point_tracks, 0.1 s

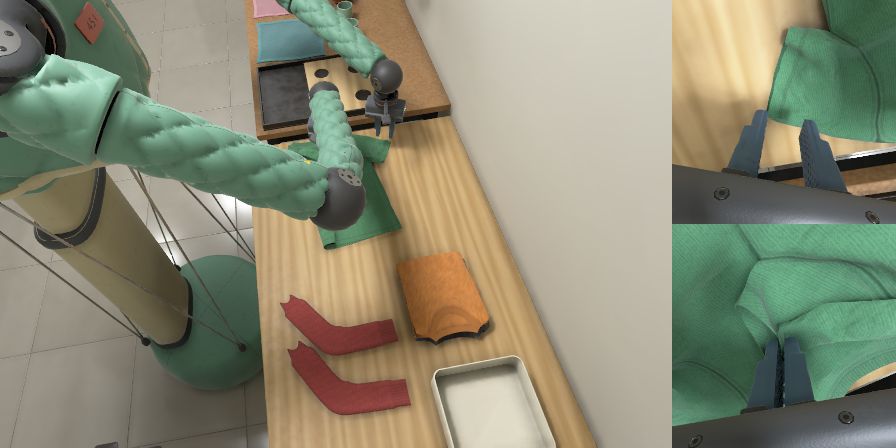R -18 -230 1414, 7 56 83, -99 -9 14, 4. L 150 -281 1397, 7 55 83, -96 -19 21, 30. Base. Camera 1073, -6 -55 -83
0: (326.1, 120.5, 1.314)
1: (333.0, 149.4, 1.412)
2: (325.5, 148.8, 1.415)
10: (384.7, 101.2, 1.297)
11: (375.9, 130.3, 1.402)
12: (391.7, 132.8, 1.392)
base: (0.000, 0.000, 0.000)

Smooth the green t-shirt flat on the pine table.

0: (326.4, 120.4, 1.314)
1: (337.1, 149.6, 1.410)
2: (322.0, 148.5, 1.417)
10: (384.7, 101.3, 1.297)
11: (375.9, 130.3, 1.402)
12: (391.7, 132.8, 1.392)
